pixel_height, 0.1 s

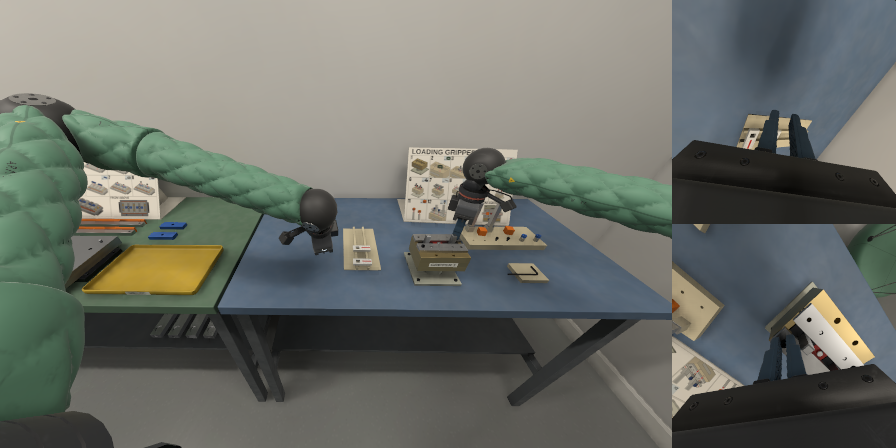R 360 415 528, 0 100 0, -53 0 -85, 8. L -41 429 501, 0 87 50, -19 -49 85, 15. Base. Camera 543, 0 58 81, 100 0 0

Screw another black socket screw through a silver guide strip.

R456233128500554500492 L321242114500500500500 B500500500
